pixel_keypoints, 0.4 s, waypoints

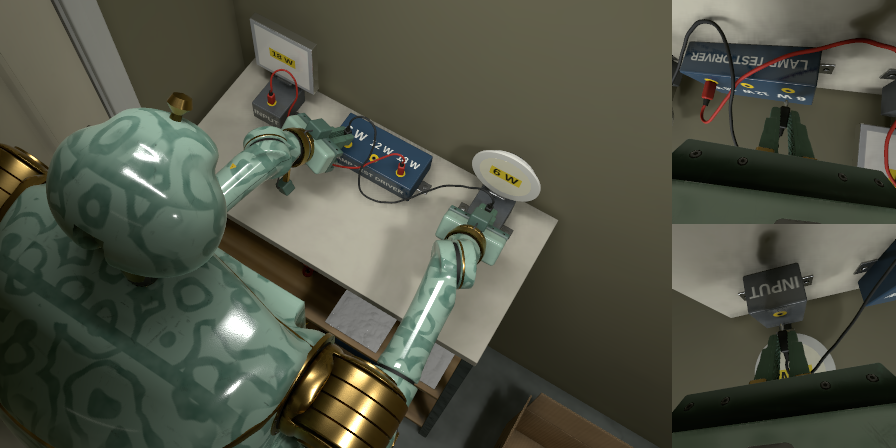R 271 -19 1350, 42 -40 82, -86 -47 21, 12. L 13 -167 1419, 62 -23 75, -64 -69 32, 12. Base. Camera 2166, 0 -42 -91

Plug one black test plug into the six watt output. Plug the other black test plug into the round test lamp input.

R628529510651492510641485508 L466389509503369507509379510 B500500500
